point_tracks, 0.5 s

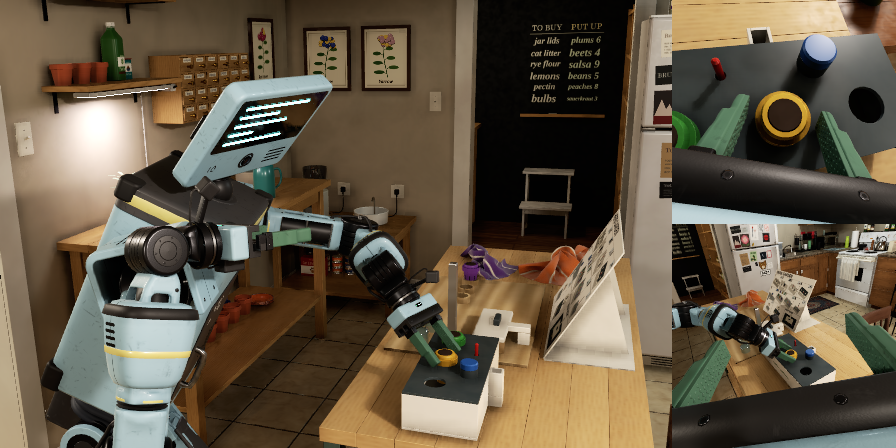R -87 15 1120, 77 -11 62, 63 3 -78, 110. L 216 260 1432, 56 77 -31, -67 20 -71, 64. Base. Camera 703, -2 -97 -24
0: (211.7, 242.0, 1.045)
1: (256.7, 231.1, 1.170)
2: (304.0, 234.2, 1.069)
10: (407.3, 304.7, 1.469)
11: (430.7, 359.9, 1.402)
12: (454.3, 346.0, 1.462)
base: (0.000, 0.000, 0.000)

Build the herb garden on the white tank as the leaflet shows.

0: (211.9, 242.1, 1.045)
1: (256.9, 231.2, 1.170)
2: (304.2, 234.3, 1.069)
10: (398.7, 277.0, 1.500)
11: (423.3, 329.7, 1.433)
12: (446.0, 315.4, 1.503)
